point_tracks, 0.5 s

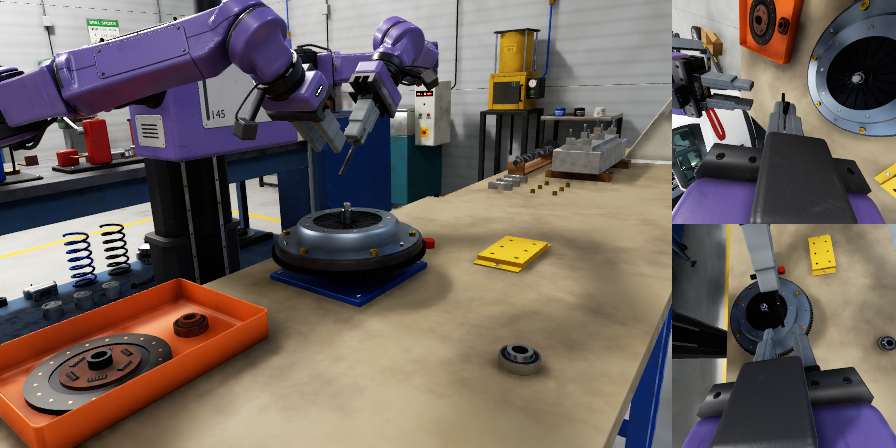R -13 -128 754, 45 50 74, 80 14 -58, 26. L 33 -151 832, -39 86 -32, 47 48 74, 5. Base. Camera 361, -5 -96 -28
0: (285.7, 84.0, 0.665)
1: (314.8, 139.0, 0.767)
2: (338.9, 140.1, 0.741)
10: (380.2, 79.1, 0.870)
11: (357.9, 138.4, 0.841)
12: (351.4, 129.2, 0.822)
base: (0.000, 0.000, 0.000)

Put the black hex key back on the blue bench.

0: (285.2, 85.0, 0.665)
1: (314.6, 139.8, 0.767)
2: (338.6, 140.8, 0.740)
10: (381.7, 79.3, 0.872)
11: (358.6, 136.8, 0.839)
12: (353.6, 129.3, 0.824)
